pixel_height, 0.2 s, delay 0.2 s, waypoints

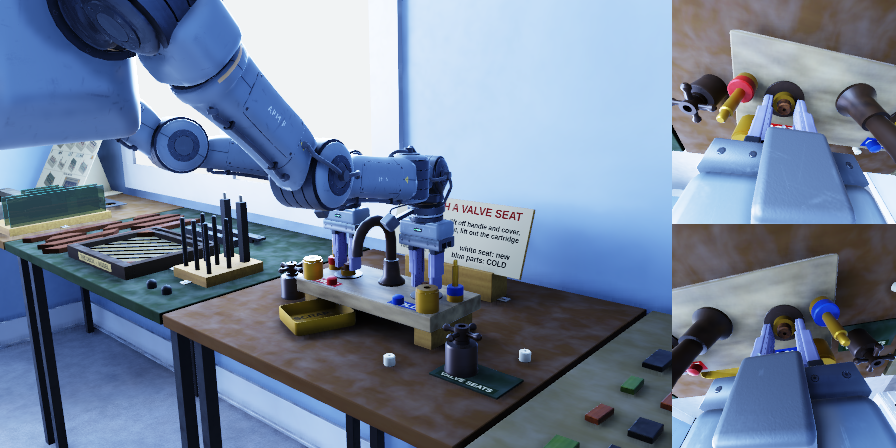R 160 397 1185, 0 100 0, 70 0 -71, 32. L 12 397 1334, 0 100 0, 70 0 -71, 32. Base. Camera 496, -1 23 97, 100 4 0

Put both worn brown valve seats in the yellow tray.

R426281099500500500477 L347261098499499500477 B500500500
